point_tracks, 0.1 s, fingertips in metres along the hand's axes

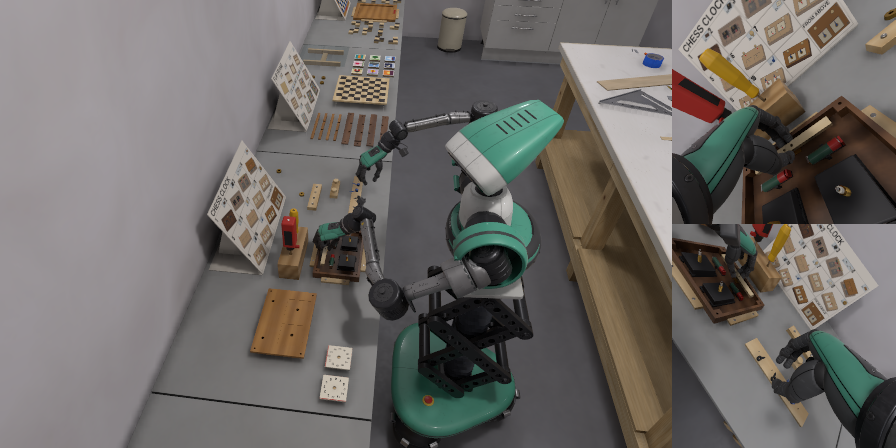R 129 -170 1891, -1 72 69, -95 20 -23, 24, tips 15 27 124, 24 66 126, 6 66 125, -10 40 66, -21 39 60. L -37 80 1751, -15 72 68, 97 22 -2, 9, tips 15 -34 125, 24 -59 124, 6 -58 125, -10 -43 56, -22 -42 51. Base. Camera 2155, 1 -73 -68
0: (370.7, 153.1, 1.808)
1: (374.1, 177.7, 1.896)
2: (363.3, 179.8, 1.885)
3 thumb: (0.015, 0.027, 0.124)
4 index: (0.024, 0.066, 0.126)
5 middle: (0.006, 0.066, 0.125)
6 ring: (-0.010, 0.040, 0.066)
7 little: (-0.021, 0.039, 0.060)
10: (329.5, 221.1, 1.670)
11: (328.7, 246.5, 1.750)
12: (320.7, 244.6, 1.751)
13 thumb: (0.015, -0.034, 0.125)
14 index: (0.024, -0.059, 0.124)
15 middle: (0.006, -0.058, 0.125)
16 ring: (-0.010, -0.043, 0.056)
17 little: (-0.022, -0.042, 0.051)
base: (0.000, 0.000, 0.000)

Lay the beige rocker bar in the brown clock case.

5 middle: (0.006, 0.067, 0.125)
6 ring: (-0.010, 0.040, 0.065)
7 little: (-0.021, 0.039, 0.059)
10: (329.5, 221.0, 1.669)
11: (328.6, 246.4, 1.750)
12: (320.7, 244.5, 1.751)
13 thumb: (0.015, -0.033, 0.125)
17 little: (-0.021, -0.042, 0.051)
base: (0.000, 0.000, 0.001)
